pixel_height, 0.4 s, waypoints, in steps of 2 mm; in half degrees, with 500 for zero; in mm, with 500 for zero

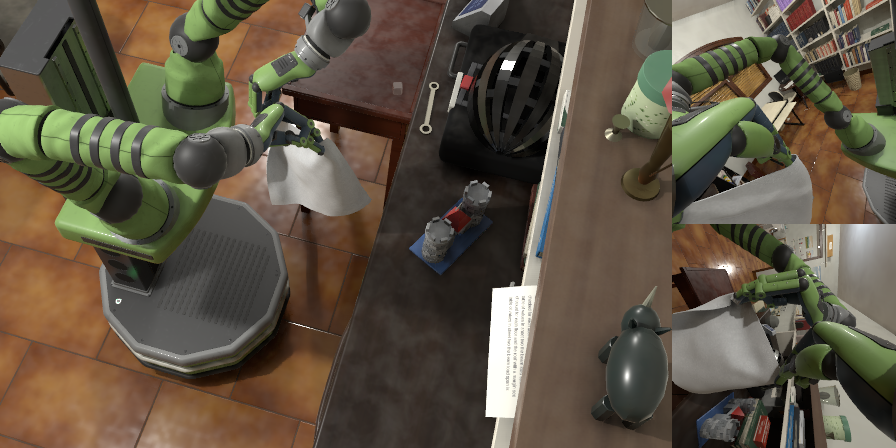R -20 1057 727, 75 66 5, 8 -17 98, 0, tips 16 44 145, 14 53 145, 6 33 70. L -117 1113 836, -21 97 -15, 85 26 46, 0, tips 16 -32 147, 15 -43 145, 7 -36 67. Camera 2548, 1 88 48, 100 -1 0

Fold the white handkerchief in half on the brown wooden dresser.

R316143756491501477500t502530492i506467482m501500497 L271132707503500502500t501469495i507532480m500500499
